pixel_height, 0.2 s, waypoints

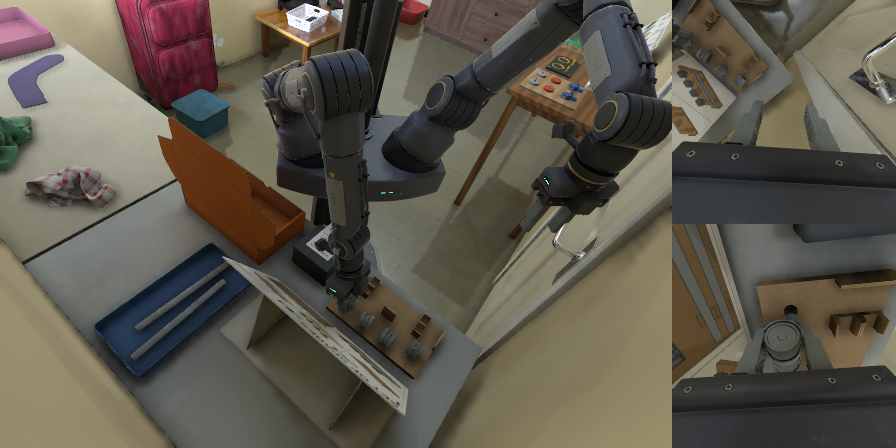R 140 812 441, 15 98 -12, 63 0 77, 38. L 443 465 436, 0 100 0, 100 0 9, 46. Base. Camera 868, 10 76 64, 99 -13 0

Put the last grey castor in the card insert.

R347301052500500500462 L541224403 B500500500
